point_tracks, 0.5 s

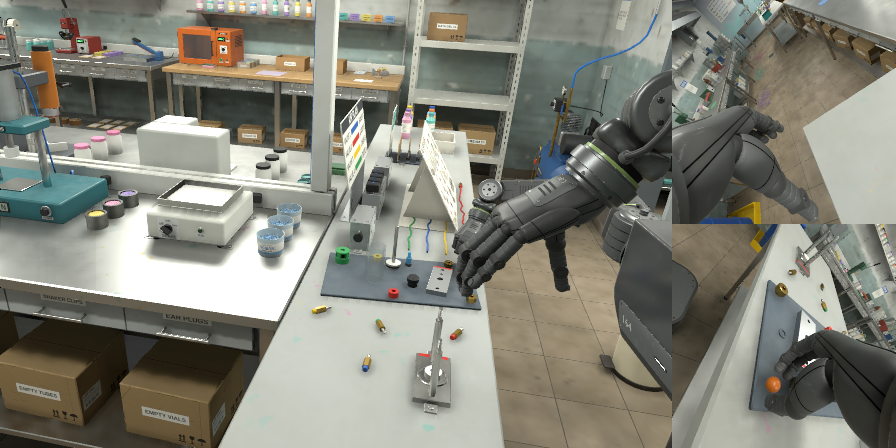R 360 104 1491, -18 86 48, -52 33 -79, 26, tips 12 20 105, 20 59 105, 5 59 105, -8 34 55, -18 33 50. L 178 56 538, -5 91 41, 100 5 0, 81, tips 13 10 103, 18 -89 104, 3 -90 105, -11 -90 102, -24 -88 86. Base. Camera 719, 5 -91 -41
0: (477.4, 223.1, 1.434)
1: (466.9, 257.0, 1.509)
2: (461.4, 263.3, 1.473)
3: (0.012, 0.020, 0.105)
4: (0.020, 0.059, 0.105)
5: (0.005, 0.059, 0.105)
6: (-0.008, 0.034, 0.055)
7: (-0.018, 0.033, 0.050)
10: (535.9, 165.0, 0.489)
11: (562.0, 281.6, 0.538)
12: (462.1, 276.3, 0.538)
13: (0.013, 0.010, 0.103)
14: (0.018, -0.089, 0.104)
15: (0.003, -0.090, 0.105)
16: (-0.011, -0.090, 0.102)
17: (-0.024, -0.088, 0.086)
base: (0.000, 0.000, 0.000)

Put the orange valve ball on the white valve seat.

0: (477.2, 225.4, 1.436)
1: (466.1, 259.7, 1.507)
2: (461.8, 264.7, 1.479)
3: (0.012, 0.025, 0.105)
4: (0.020, 0.053, 0.105)
5: (0.005, 0.053, 0.105)
10: (535.9, 165.3, 0.489)
11: (562.0, 281.9, 0.538)
12: (462.0, 276.5, 0.538)
